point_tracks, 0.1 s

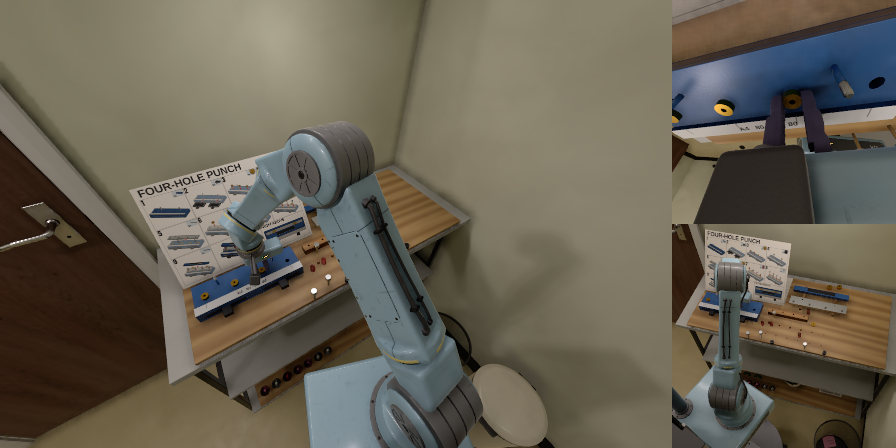R -225 133 692, -3 72 69, 86 -34 39, 17. Head -12 45. Camera 641, 0 -71 -71
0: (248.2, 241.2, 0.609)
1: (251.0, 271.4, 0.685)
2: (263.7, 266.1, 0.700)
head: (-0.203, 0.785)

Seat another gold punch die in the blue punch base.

0: (247.9, 242.0, 0.610)
1: (254.1, 270.6, 0.690)
2: (260.9, 267.7, 0.698)
head: (-0.202, 0.786)
